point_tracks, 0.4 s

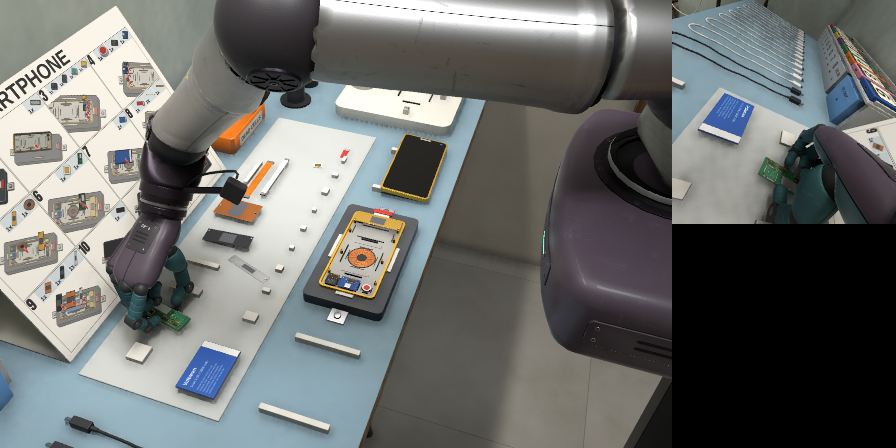R -221 120 868, 9 79 61, -52 56 -65, 13, tips 17 27 107, 17 67 108, 7 43 74, -10 40 66, -21 39 59. Camera 674, 1 -75 -66
0: (140.7, 244.2, 0.795)
1: (174.3, 306.8, 0.878)
2: (156.9, 323.3, 0.857)
3: (0.017, 0.027, 0.107)
4: (0.017, 0.067, 0.108)
5: (0.007, 0.043, 0.074)
6: (-0.010, 0.040, 0.066)
7: (-0.021, 0.039, 0.059)

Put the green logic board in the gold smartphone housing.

0: (141.8, 246.1, 0.798)
1: (174.6, 308.7, 0.881)
2: (158.2, 324.4, 0.861)
3: (0.017, 0.029, 0.107)
4: (0.018, 0.064, 0.108)
7: (-0.021, 0.040, 0.059)
